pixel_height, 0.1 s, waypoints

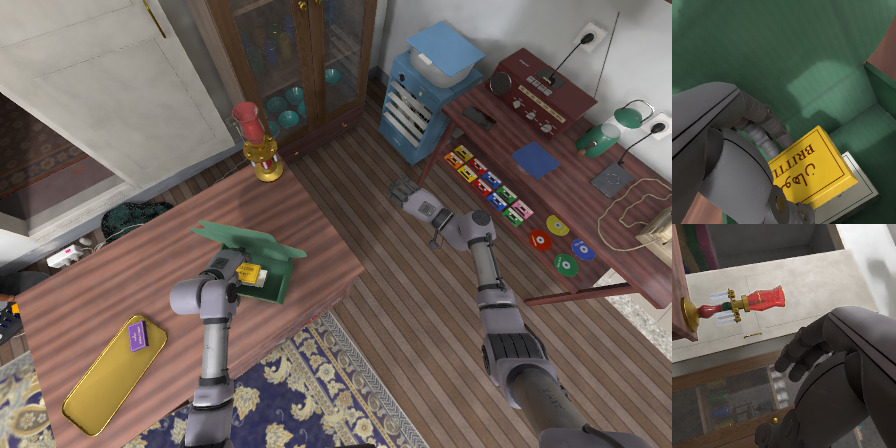R 197 753 397, -30 50 81, -82 -57 4, 50, tips 15 14 124, 23 79 125, 5 79 125, -14 79 122, -35 80 109. L -283 823 169, 0 100 0, -21 0 -98, 52, tips 15 -11 125, 23 -78 126, 5 -78 125, -13 -76 122, -33 -72 109. Base. Camera 925, 0 93 36, 100 0 0

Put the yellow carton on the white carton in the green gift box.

R399192172500501501500t500500500i500500500m500500500r500500500l500500500 L242270099500499500485t500492500i500503499m500503499r500500500l500499500 B500500500
